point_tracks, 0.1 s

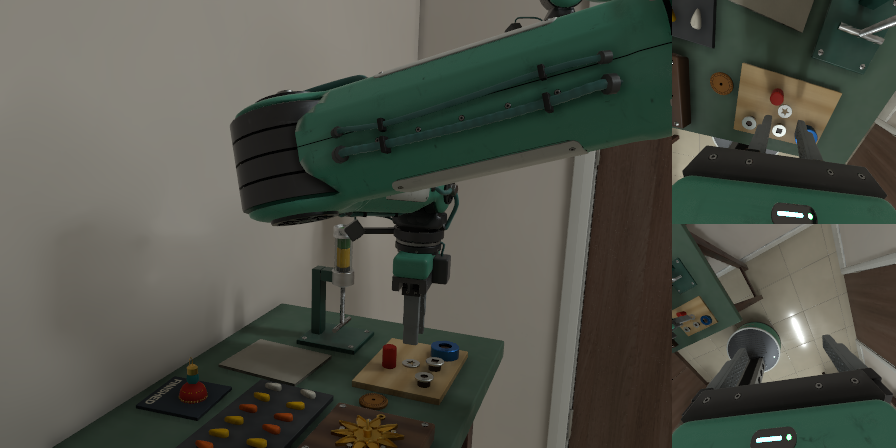R 387 -200 1172, -2 98 21, 61 -16 78, 110. L 112 152 938, -2 98 21, 30 -20 93, 36. Base. Camera 413, 2 -98 -22
0: (556.9, 41.8, 1.146)
1: (537.6, 112.1, 1.121)
2: (563.1, 110.3, 1.222)
10: (416.9, 248.2, 0.913)
11: (416.5, 322.6, 0.964)
12: (409.2, 336.1, 0.912)
base: (0.000, 0.000, 0.000)

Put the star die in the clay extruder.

0: (557.1, 41.7, 1.146)
1: (537.7, 112.1, 1.121)
2: (563.2, 110.2, 1.222)
10: (416.3, 251.4, 0.914)
11: (415.9, 325.5, 0.966)
12: (408.6, 339.2, 0.914)
